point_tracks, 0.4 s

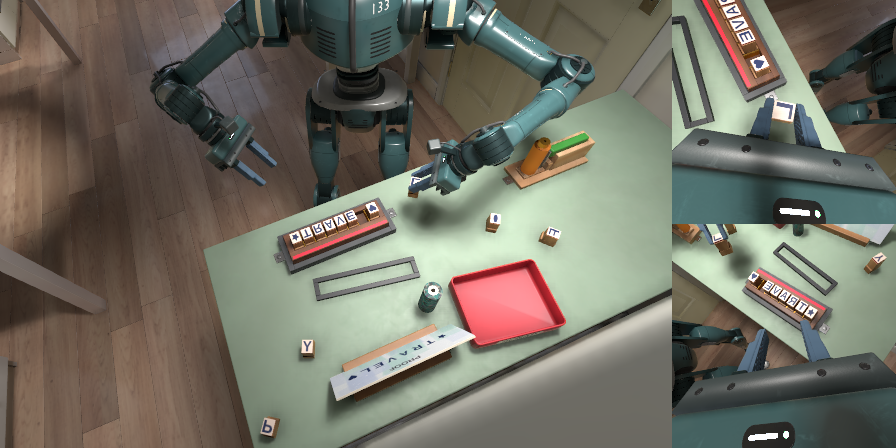R -159 -117 845, 67 56 49, -36 82 -45, 45. L 192 -102 905, -56 24 80, 27 -85 45, 28. Base. Camera 884, -7 -49 -87
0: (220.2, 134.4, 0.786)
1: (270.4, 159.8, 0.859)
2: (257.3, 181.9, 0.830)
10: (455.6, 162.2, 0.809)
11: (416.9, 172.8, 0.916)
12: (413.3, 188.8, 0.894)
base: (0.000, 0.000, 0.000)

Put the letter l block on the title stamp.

10: (401.7, 163.2, 0.835)
11: (365.6, 189.4, 0.917)
12: (371.2, 202.6, 0.898)
